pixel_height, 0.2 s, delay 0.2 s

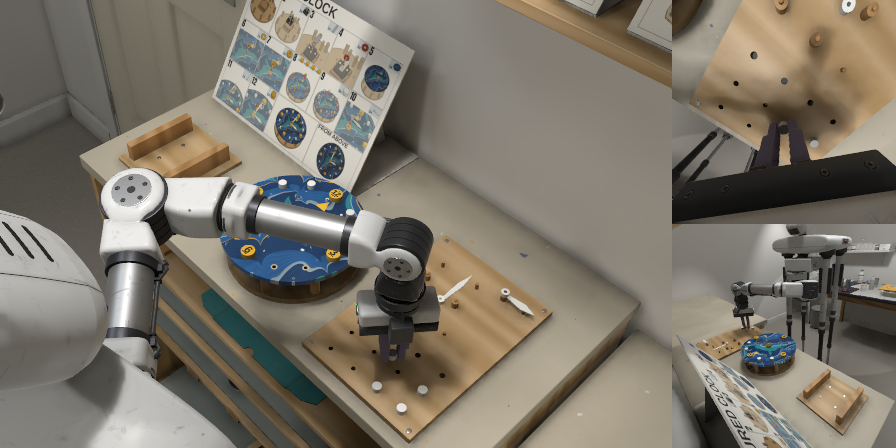R 100 982 696, 0 100 -1, 100 0 10, 13. Base. Camera 1020, 1 72 70, 100 -2 0

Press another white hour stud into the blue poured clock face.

R343293073500500500493 B500500500
